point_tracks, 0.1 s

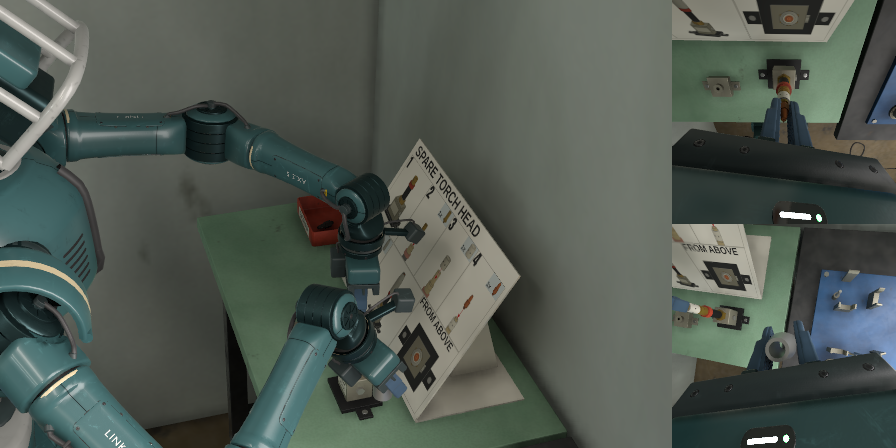R 73 216 1489, 41 52 75, 61 46 -65, 26. L 35 135 1676, -2 82 57, 8 57 -82, 11. Base. Camera 1239, 2 -82 -57
0: (354.0, 341.6, 1.399)
1: (377.5, 370.6, 1.504)
2: (399.1, 389.1, 1.474)
10: (359.9, 247.1, 1.608)
11: (358.5, 316.1, 1.663)
12: (356.6, 303.5, 1.688)
base: (0.000, 0.000, 0.000)

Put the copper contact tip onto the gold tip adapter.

0: (353.8, 341.5, 1.399)
1: (383.4, 375.7, 1.495)
2: (392.7, 383.7, 1.482)
10: (359.3, 247.7, 1.608)
11: (354.5, 314.0, 1.669)
12: (359.2, 306.6, 1.684)
